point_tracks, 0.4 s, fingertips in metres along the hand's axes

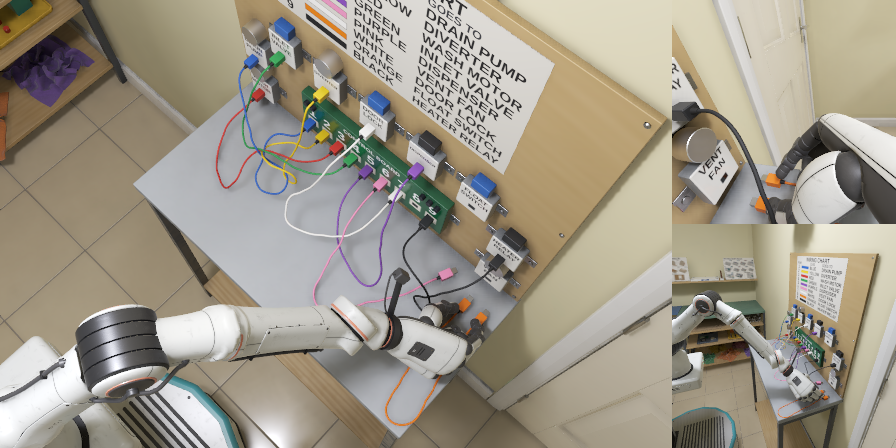R 247 184 1358, 47 -23 85, 73 64 -23, 14, tips 21 41 177, 26 91 178, 5 62 106, -14 57 94, -30 55 84. Base. Camera 1368, -1 -38 -92
0: (440.6, 340.0, 1.256)
1: (455.1, 311.4, 1.362)
2: (468.6, 323.2, 1.354)
3 thumb: (0.021, 0.041, 0.177)
4 index: (0.026, 0.091, 0.178)
5 middle: (0.005, 0.062, 0.106)
6 ring: (-0.014, 0.057, 0.094)
7 little: (-0.030, 0.055, 0.084)
base: (0.000, 0.000, 0.000)

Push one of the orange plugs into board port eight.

0: (432.2, 331.6, 1.262)
1: (447.0, 303.6, 1.369)
2: (460.7, 315.5, 1.361)
4 index: (0.023, 0.093, 0.178)
5 middle: (0.007, 0.062, 0.106)
7 little: (-0.030, 0.056, 0.084)
